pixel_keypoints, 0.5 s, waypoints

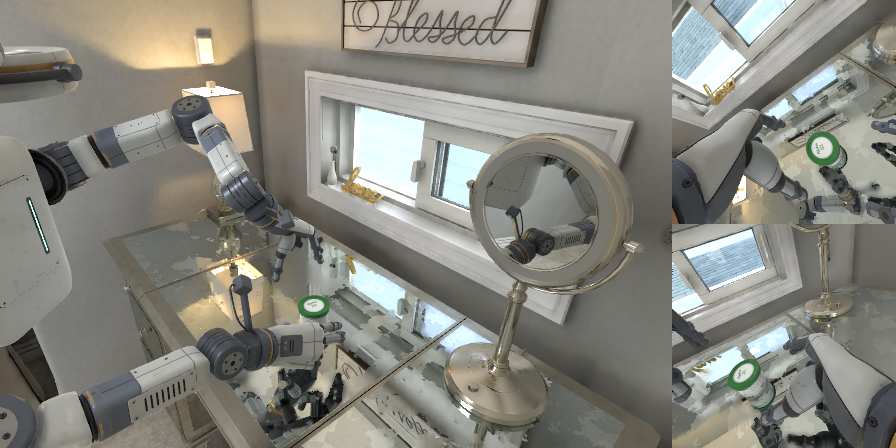R -54 207 776, 5 16 99, 100 0 -5, 96, tips 15 -12 123, 24 106 124, 6 107 125, -10 40 66, -22 39 60. L -80 90 850, 0 89 45, -73 30 -61, 96, tips 15 12 123, 23 -102 126, 6 -106 125, -10 -40 66, -21 -39 59. Camera 602, 1 -89 -45

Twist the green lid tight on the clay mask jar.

R463668501442656501501657501t500500500i500500500m500500501r500500500l500500500 L460487500440578499482549499t500500500i500496498m500499499r500500500l500500499
